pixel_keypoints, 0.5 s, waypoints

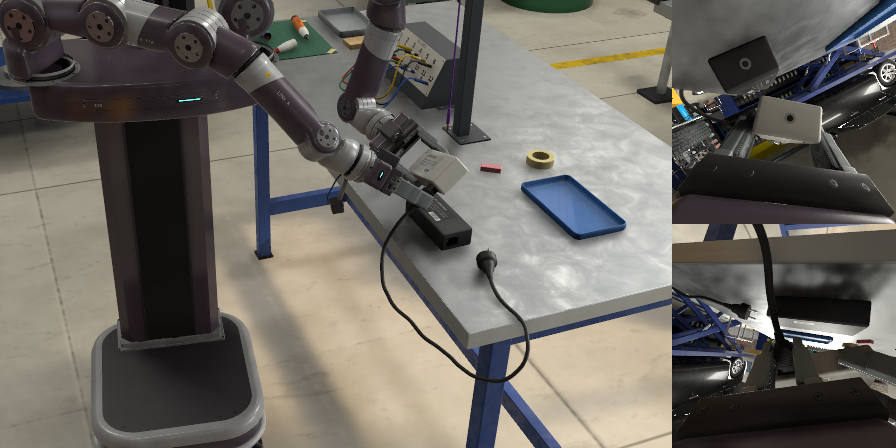R 157 -46 1685, 84 45 31, -24 -20 95, 27. L 179 -111 1768, 61 58 -53, 71 -70 5, 69. Camera 955, 2 -84 -54

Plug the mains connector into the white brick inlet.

R534409499592456502585450496 L551363499602396498572438501
